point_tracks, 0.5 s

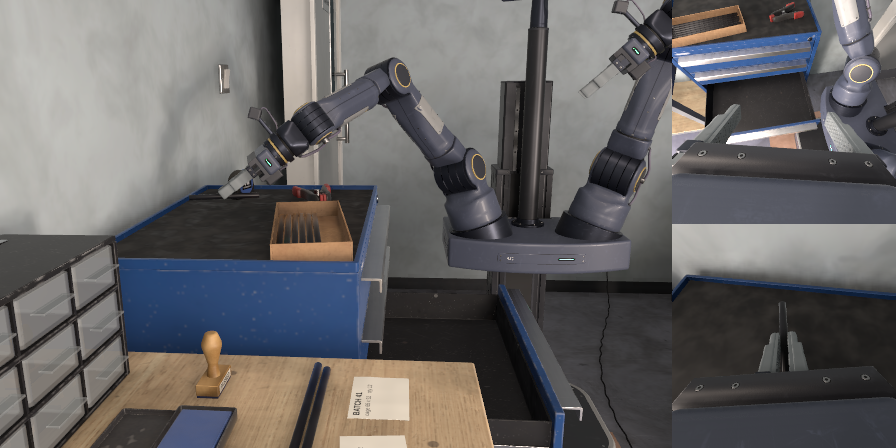R -224 -67 1258, -79 61 2, -16 -23 96, 10. L 513 -271 1265, -70 62 37, 33 -18 93, 110. Camera 1252, -2 -97 -24
0: (271.4, 153.9, 1.256)
1: (224.6, 191.4, 1.244)
2: (224.8, 188.8, 1.273)
10: (637.7, 47.4, 1.221)
11: (584.9, 90.6, 1.325)
12: (587.8, 89.1, 1.204)

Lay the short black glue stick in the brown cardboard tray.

0: (284.0, 153.3, 1.253)
1: (242.9, 193.6, 1.214)
2: (238.9, 192.0, 1.230)
